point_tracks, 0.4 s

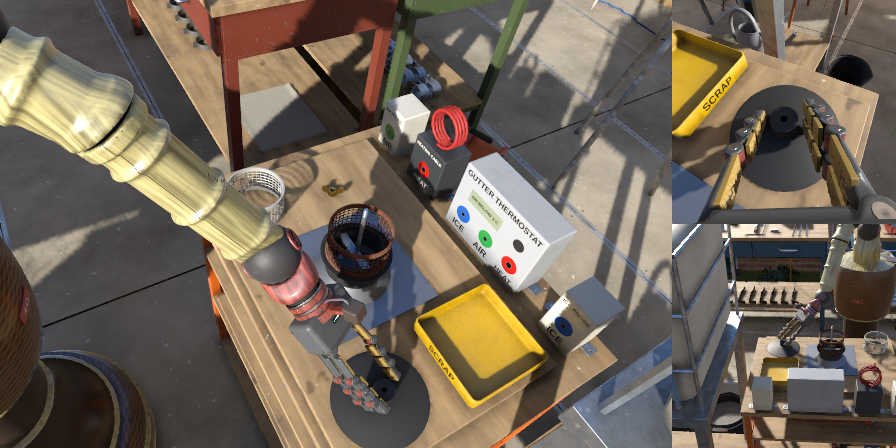R 69 250 778, 57 75 33, -51 64 -58, 48. Camera 1580, 10 -62 -78
0: (335.5, 331.2, 0.739)
1: (389.3, 366.3, 0.798)
2: (369.0, 402.4, 0.759)

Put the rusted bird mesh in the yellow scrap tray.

0: (336.9, 327.0, 0.730)
1: (391.1, 362.8, 0.789)
2: (370.7, 399.1, 0.750)
